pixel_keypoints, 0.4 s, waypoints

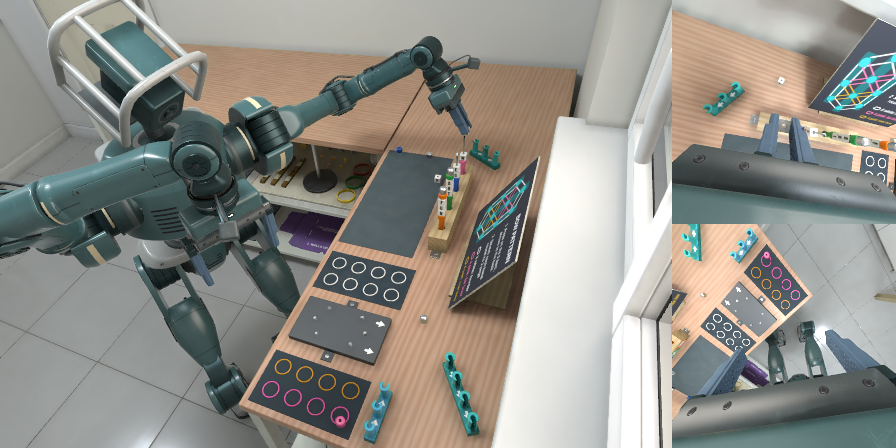R -152 53 753, 13 71 69, -80 49 -35, 110. L 325 -244 1183, 54 77 34, -41 59 -69, 16. Base. Camera 1638, -13 -71 -69

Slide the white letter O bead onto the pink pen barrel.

R382465500 L605296505626360510627355501 B500500500
